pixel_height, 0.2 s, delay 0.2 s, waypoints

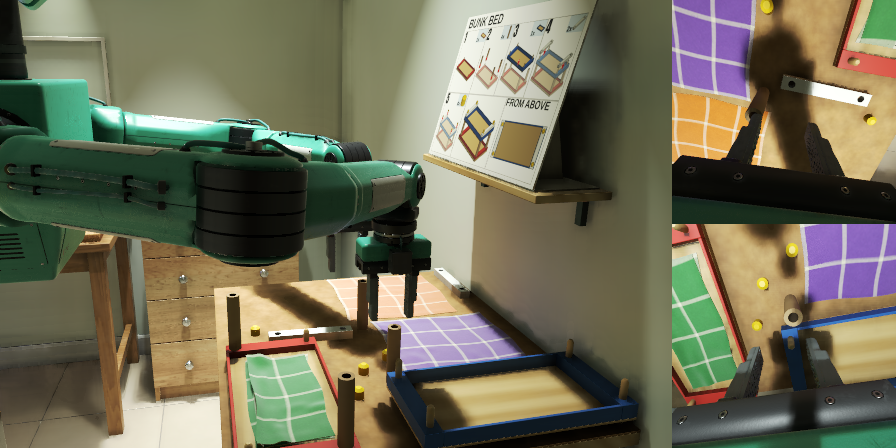R 91 371 831, 0 100 -1, 98 1 22, 49. L 22 370 1054, 0 100 0, -98 0 -22, 49. Base. Camera 518, 0 26 96, 100 0 0

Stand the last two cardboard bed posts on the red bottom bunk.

R394311132501500500500 L363267133500500499500
